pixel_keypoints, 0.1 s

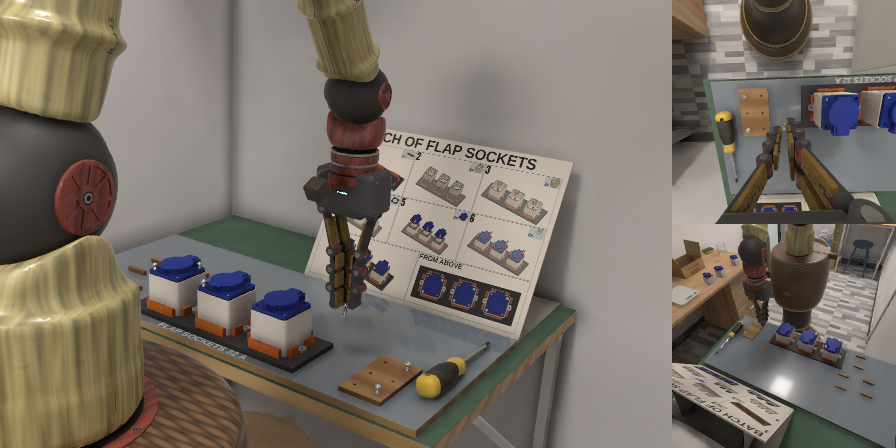R 17 96 1109, -4 95 31, -83 -21 52, 8. Camera 559, 5 -95 -31

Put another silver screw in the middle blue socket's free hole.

R485453524489577525476571522
